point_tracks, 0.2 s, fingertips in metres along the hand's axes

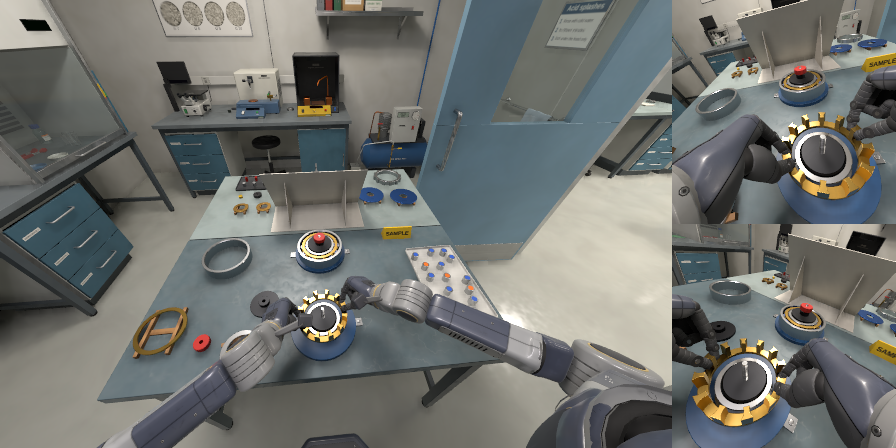R 23 231 642, -42 73 54, -30 -68 67, 0, tips 16 39 124, 16 56 125, 7 45 63, -10 43 56, -22 41 51. L -98 262 609, 37 55 75, 36 66 -66, 0, tips 16 -39 125, 17 -55 126, 6 -45 63, -10 -43 56, -22 -42 51. Base. Camera 681, 0 -76 -66
0: (363.6, 278.6, 0.578)
1: (344.1, 306.6, 0.636)
2: (341.8, 300.2, 0.649)
3 thumb: (0.016, 0.039, 0.124)
4 index: (0.016, 0.056, 0.125)
5 middle: (0.007, 0.045, 0.063)
6 ring: (-0.010, 0.043, 0.056)
7 little: (-0.022, 0.041, 0.051)
10: (273.3, 307.3, 0.520)
11: (299.8, 322.7, 0.603)
12: (298.0, 315.8, 0.616)
13 thumb: (0.016, -0.039, 0.125)
14 index: (0.017, -0.055, 0.126)
15 middle: (0.006, -0.045, 0.063)
16 ring: (-0.010, -0.043, 0.056)
17 little: (-0.022, -0.042, 0.051)
base: (0.000, 0.000, 0.000)

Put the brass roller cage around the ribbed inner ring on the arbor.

0: (363.7, 281.2, 0.584)
1: (344.4, 308.6, 0.642)
2: (342.2, 302.2, 0.655)
3 thumb: (0.019, 0.061, 0.115)
4 index: (0.021, 0.033, 0.114)
6 ring: (-0.011, 0.042, 0.056)
10: (273.5, 308.9, 0.527)
11: (299.7, 324.2, 0.610)
12: (297.9, 317.1, 0.623)
13 thumb: (0.017, -0.061, 0.115)
14 index: (0.020, -0.031, 0.115)
16 ring: (-0.011, -0.043, 0.055)
17 little: (-0.021, -0.041, 0.051)
